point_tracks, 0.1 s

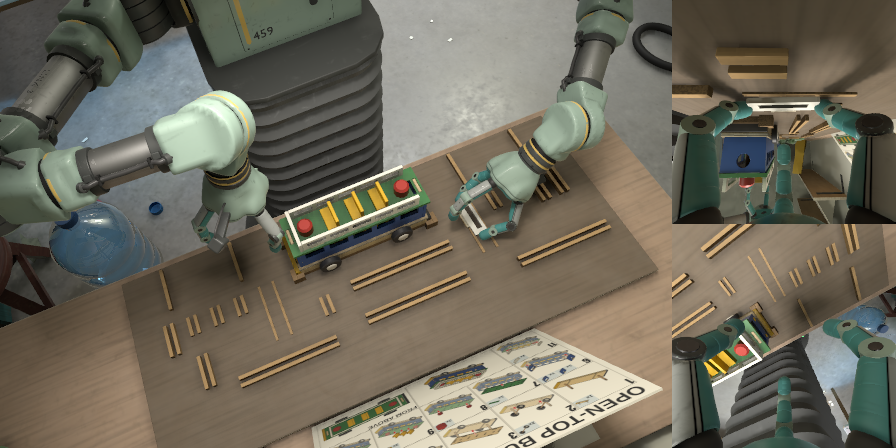R -140 2 806, 1 47 88, -79 -54 29, 98, tips 0 -57 146, 49 28 147, -49 29 147. L 245 -16 955, -57 60 56, 70 71 -4, 73, tips 0 47 146, 39 -26 146, -34 -20 146. Base. Camera 914, -9 -44 -89
0: (232.2, 183.1, 0.700)
1: (274.4, 244.8, 0.789)
2: (219.2, 204.5, 0.823)
3: (0.000, -0.057, 0.146)
4: (0.049, 0.028, 0.147)
5: (-0.049, 0.029, 0.147)
10: (515.8, 172.4, 0.887)
11: (484.0, 231.9, 0.953)
12: (448.5, 196.6, 0.957)
13: (0.000, 0.047, 0.146)
14: (0.039, -0.026, 0.146)
15: (-0.034, -0.020, 0.146)
base: (0.000, 0.000, 0.000)

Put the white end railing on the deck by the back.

0: (210.7, 181.5, 0.679)
1: (256.6, 245.1, 0.768)
2: (200.2, 203.3, 0.802)
3: (0.000, -0.058, 0.146)
4: (0.050, 0.029, 0.147)
10: (515.6, 172.6, 0.888)
11: (478.6, 226.9, 0.954)
12: (453.4, 201.8, 0.956)
13: (0.000, 0.035, 0.144)
14: (0.026, -0.015, 0.144)
15: (-0.026, -0.015, 0.144)
